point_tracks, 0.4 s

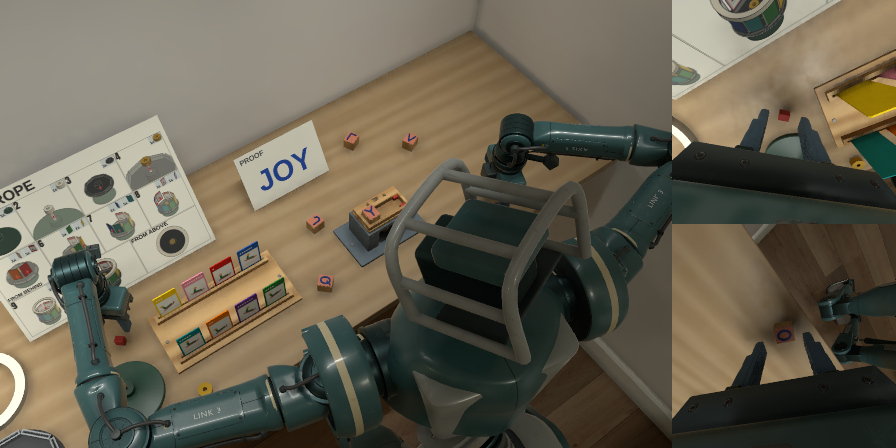R 344 -54 1439, 2 55 83, 17 82 -55, 52. L -428 192 1289, 2 54 84, 100 7 -7, 42. Base. Camera 1242, -1 -55 -84
0: (506.3, 162.5, 1.339)
1: (490.6, 184.5, 1.459)
2: (500.6, 211.3, 1.419)
10: (91.8, 294.6, 1.188)
11: (127.8, 324.2, 1.287)
12: (96.4, 321.7, 1.291)
base: (0.000, 0.000, 0.000)

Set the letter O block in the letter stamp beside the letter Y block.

0: (504.6, 170.2, 1.359)
1: (489.7, 191.3, 1.479)
2: (498.7, 218.0, 1.439)
